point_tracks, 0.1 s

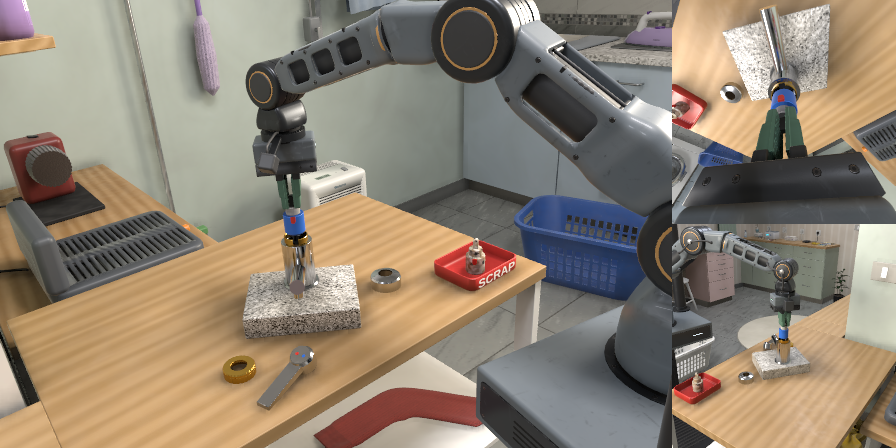R -74 -43 939, 8 91 41, -100 9 0, 8. Camera 546, -8 -91 -42
0: (281.4, 125.7, 0.890)
1: (298.8, 196.3, 0.939)
2: (281.9, 197.8, 0.939)

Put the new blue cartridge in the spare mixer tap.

0: (281.6, 133.5, 0.894)
1: (297.1, 203.2, 0.944)
2: (285.0, 204.5, 0.944)
